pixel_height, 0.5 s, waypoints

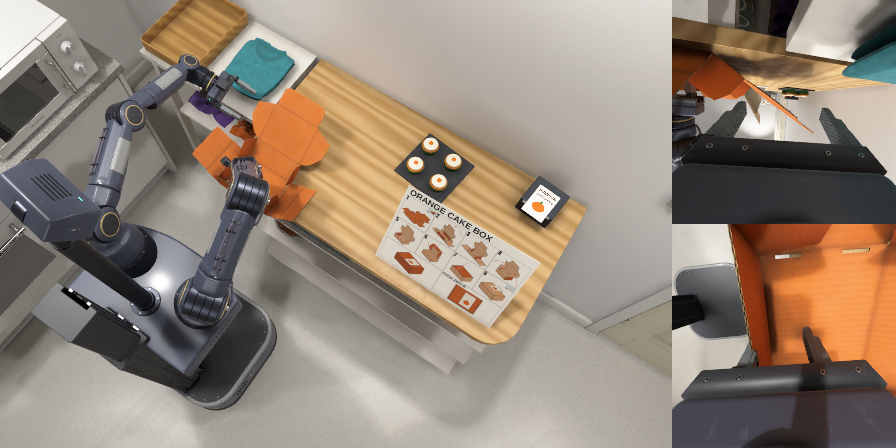R -302 1657 789, -11 99 9, 56 -1 83, 51. L -320 1576 1096, 84 38 -39, 43 0 91, 103. Base. Camera 1671, 0 93 38, 100 0 0

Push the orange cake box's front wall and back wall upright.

R249192009499500501501 L262114100500500500500 B500500500
